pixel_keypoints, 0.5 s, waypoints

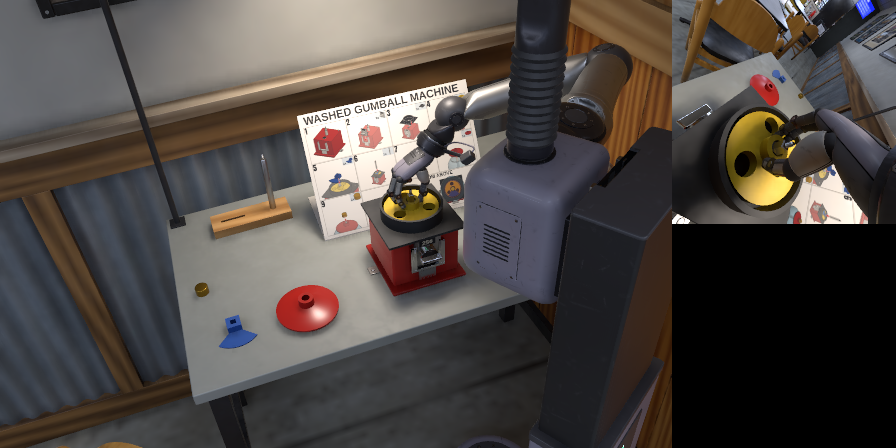R 156 -50 1321, 9 78 62, -96 23 -15, 27, tips 13 17 104, 20 57 105, 5 57 105, -8 36 46. Base. Camera 1715, -11 -78 -61

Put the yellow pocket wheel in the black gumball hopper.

R571397504580465503566471505t502518496i498489497m500493498r500499501 B500500500
